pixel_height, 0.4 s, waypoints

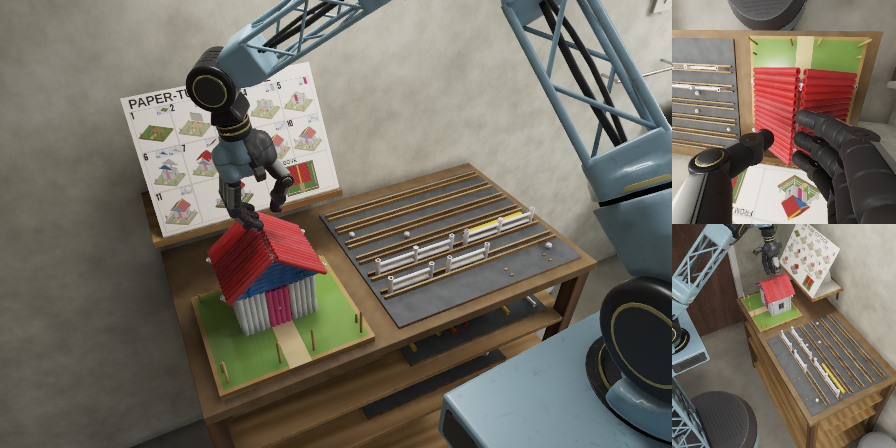R -165 581 798, 14 99 6, -90 15 -41, 24, tips 0 -25 176, 30 23 178, 0 23 178, -30 23 178. Base. Camera 870, -2 62 79, 100 3 0

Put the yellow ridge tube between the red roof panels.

R261202302500500500501t500500500i500500500m500500500r500500500 B500500500
